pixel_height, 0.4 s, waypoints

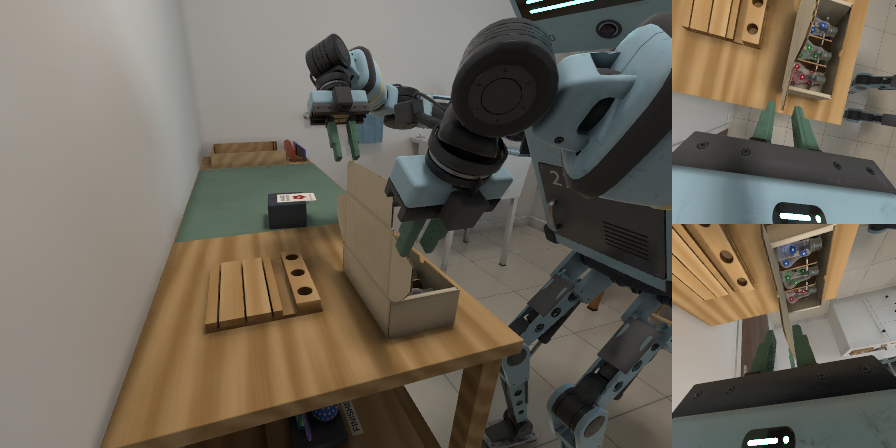R 20 111 625, 17 82 -55, 96 0 30, 24. L 100 177 367, -14 89 43, 96 1 30, 24. Base. Camera 375, 0 38 93, 100 0 0

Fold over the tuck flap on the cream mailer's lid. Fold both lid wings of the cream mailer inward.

R351181217500500500500 L408263161500500500500 B500500500
